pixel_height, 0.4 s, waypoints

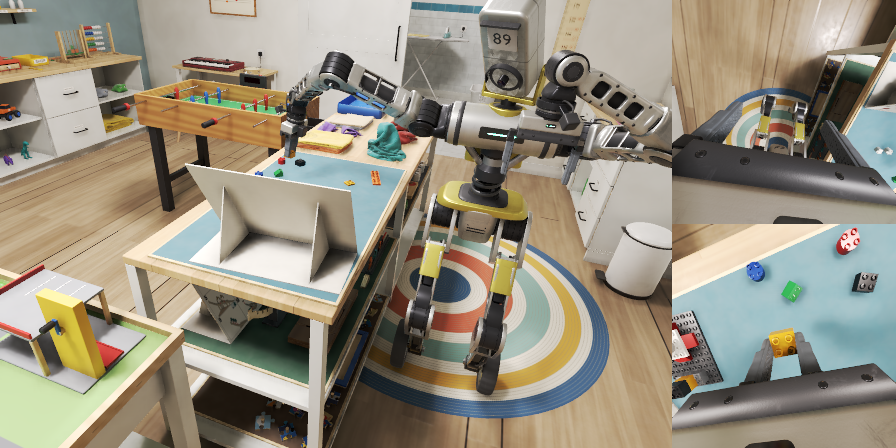R -144 538 1464, -16 98 8, 44 0 90, 30. L 435 321 813, 0 100 0, -94 0 34, 110. Base. Camera 667, 2 50 87, 100 -5 0

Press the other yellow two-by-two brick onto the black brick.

R277166129500500500470 L534172347 B500500500
